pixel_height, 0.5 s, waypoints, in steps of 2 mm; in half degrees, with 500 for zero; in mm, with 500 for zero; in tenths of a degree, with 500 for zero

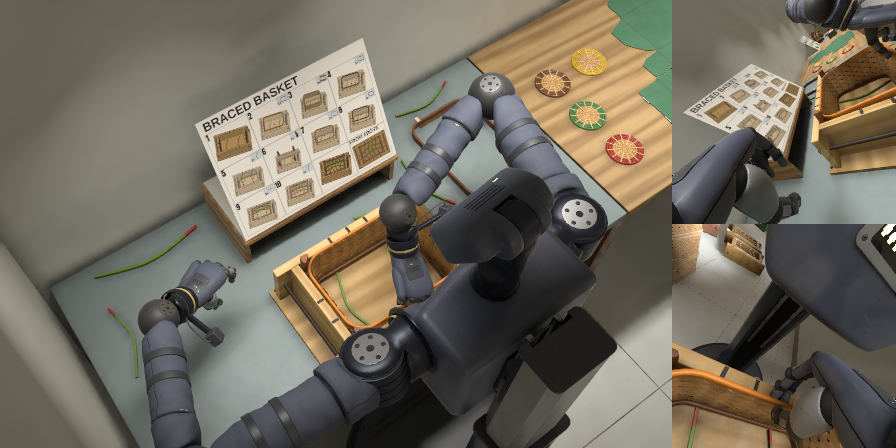R 164 1503 723, -5 100 0, 39 1 -92, 7, tips 14 33 124, 26 53 125, 9 57 125, -10 42 56, -21 38 54. L -227 1449 717, 15 95 28, -46 31 -83, 22, tips 15 -21 124, 15 -73 125, 6 -43 74, -10 -41 66, -21 -39 59. Base. Camera 2410, 0 86 52, 100 0 0

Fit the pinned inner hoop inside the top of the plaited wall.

R414298454500500500514t501495500i498511500m497508500r500500506l501500504 L224289480500500500501t500500500i500500500m500500500r500500500l499500500 B500500500
